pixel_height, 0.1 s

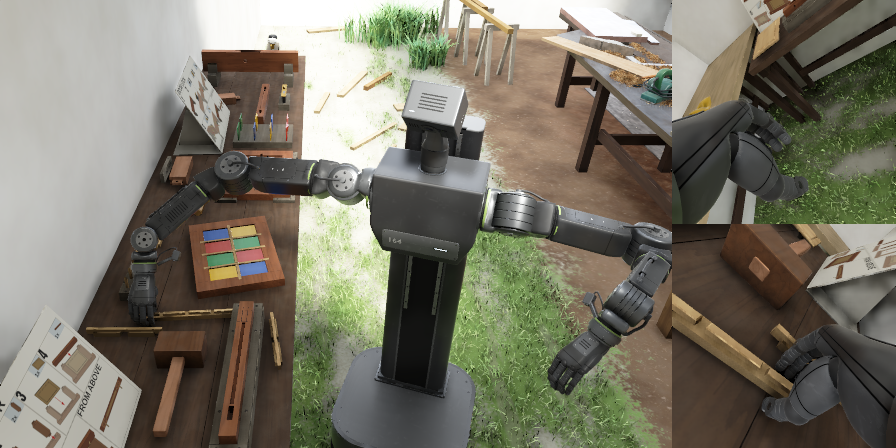R -461 1063 1145, 0 100 0, 5 0 -100, 31, tips 12 17 104, 17 61 106, 3 61 105, -11 62 102, -23 63 92. L 488 922 827, 0 100 0, 90 0 44, 39, tips 13 -14 105, 18 -65 105, 3 -65 105, -10 -66 102, -23 -68 92. Base. Camera 1076, 1 55 83, 100 -2 0

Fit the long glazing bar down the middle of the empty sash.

R152309032500500500501t500500500i500500500m500501500r500499500l500500500 L564377154t500500500i500500500m500500500r500500500l500500500 B500500500
